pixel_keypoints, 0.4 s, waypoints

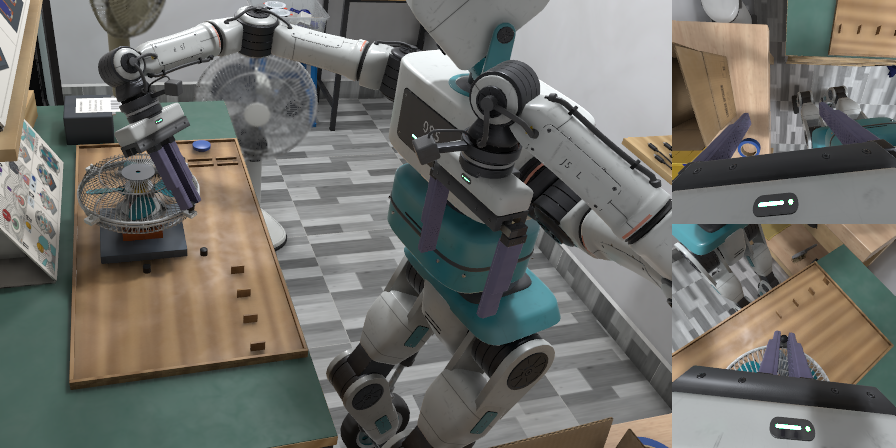R -270 -44 1255, 38 87 30, -49 47 -74, 14. L 159 65 903, -10 81 58, -45 -56 70, 128. Base. Camera 865, 10 -81 -58

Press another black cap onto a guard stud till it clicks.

R323376501357461497349468505 L639459500 B500500500
